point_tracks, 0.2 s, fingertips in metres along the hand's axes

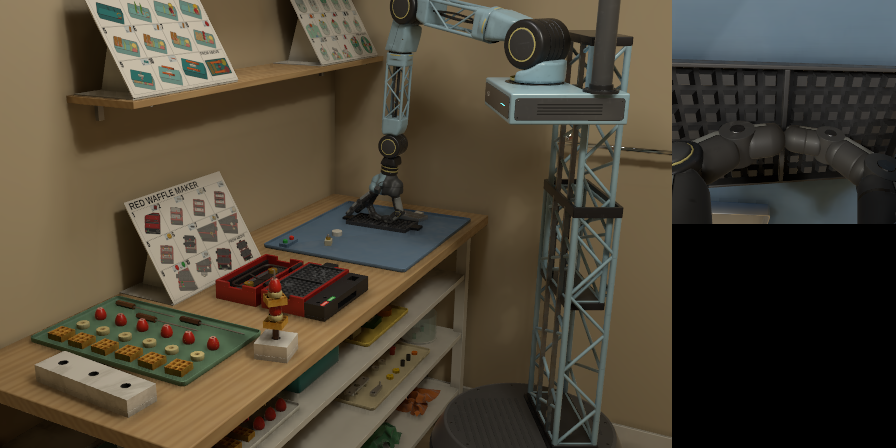R 162 -12 2790, -12 93 35, -87 -27 41, 0, tips 0 -11 157, 30 116 164, 0 9 160, -30 113 167. Camera 825, 0 -96 -29
0: (385.6, 187.5, 2.748)
1: (383.3, 220.4, 2.786)
2: (378.3, 218.9, 2.794)
3 thumb: (0.000, -0.011, 0.157)
4 index: (0.030, 0.116, 0.164)
5 middle: (0.000, 0.009, 0.160)
6 ring: (-0.030, 0.113, 0.167)

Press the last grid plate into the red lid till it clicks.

0: (385.4, 186.9, 2.748)
1: (383.0, 219.7, 2.786)
2: (378.0, 218.2, 2.794)
3 thumb: (0.000, 0.005, 0.145)
4 index: (0.030, 0.108, 0.170)
5 middle: (0.000, -0.020, 0.137)
6 ring: (-0.030, 0.109, 0.169)
